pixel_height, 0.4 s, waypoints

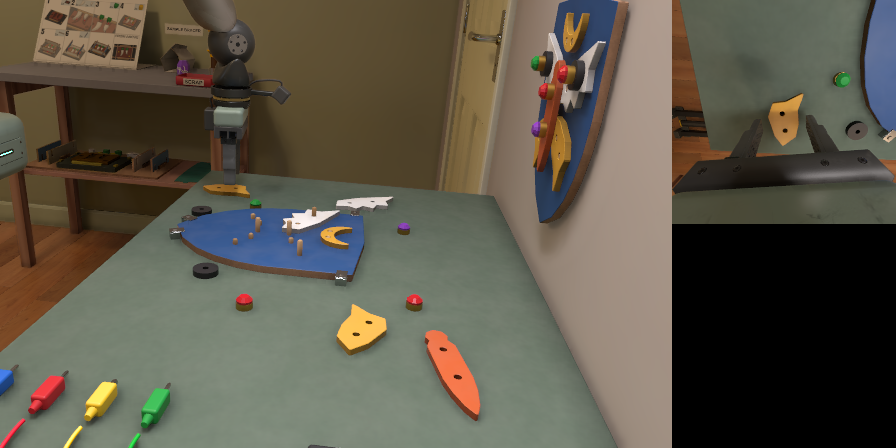R -169 295 999, 0 100 -1, 6 -1 -100, 59. Camera 332, 2 36 93, 100 -6 0

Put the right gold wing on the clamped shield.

R232184014500500500500
